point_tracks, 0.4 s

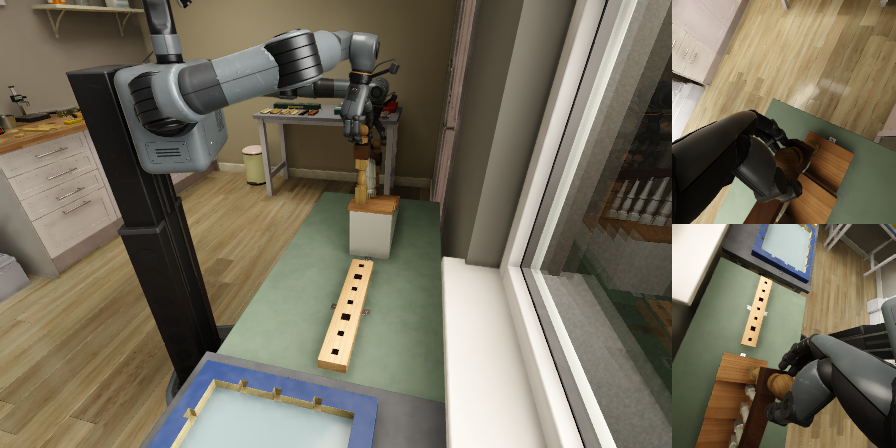R 82 -281 1010, 25 54 80, -56 76 -33, 52, tips 17 13 124, 27 81 124, 6 81 125, -13 40 67. L 169 -329 1389, 33 94 13, 68 -14 -72, 52, tips 16 -12 124, 27 -80 125, 6 -81 125, -13 -40 67. Base. Camera 703, -2 -86 -50
0: (353.6, 96.4, 0.914)
1: (368.3, 122.3, 1.022)
2: (355.6, 138.0, 0.998)
3: (0.017, 0.013, 0.124)
4: (0.027, 0.081, 0.124)
5: (0.006, 0.081, 0.125)
6: (-0.013, 0.040, 0.067)
10: (366.5, 115.6, 1.373)
11: (382.5, 141.0, 1.363)
12: (369.1, 146.5, 1.415)
13: (0.016, -0.012, 0.124)
14: (0.027, -0.080, 0.125)
15: (0.006, -0.081, 0.125)
16: (-0.013, -0.040, 0.067)
base: (0.000, 0.000, 0.000)

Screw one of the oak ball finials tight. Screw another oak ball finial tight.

0: (353.1, 96.4, 0.916)
1: (367.6, 123.2, 1.022)
2: (356.0, 137.2, 1.000)
3: (0.017, 0.017, 0.124)
4: (0.027, 0.077, 0.124)
5: (0.006, 0.076, 0.125)
6: (-0.013, 0.041, 0.066)
10: (366.8, 115.0, 1.376)
11: (382.1, 140.7, 1.368)
12: (370.0, 145.6, 1.415)
13: (0.017, -0.016, 0.124)
14: (0.027, -0.076, 0.125)
15: (0.006, -0.076, 0.125)
16: (-0.013, -0.040, 0.066)
